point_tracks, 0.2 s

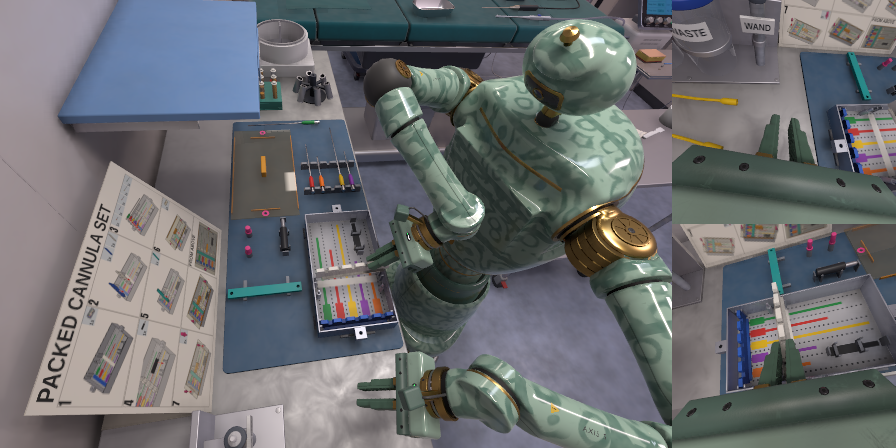R 84 84 703, -73 48 49, -16 -82 55, 7. L 51 291 540, -76 32 57, 9 -81 59, 14. Base. Camera 727, 9 -57 -82
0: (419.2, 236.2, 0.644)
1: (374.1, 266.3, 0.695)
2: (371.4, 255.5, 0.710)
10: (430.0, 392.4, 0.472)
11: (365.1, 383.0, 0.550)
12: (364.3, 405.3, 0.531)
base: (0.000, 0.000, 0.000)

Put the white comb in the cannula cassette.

0: (418.6, 236.4, 0.646)
1: (373.0, 264.7, 0.699)
2: (371.0, 256.7, 0.710)
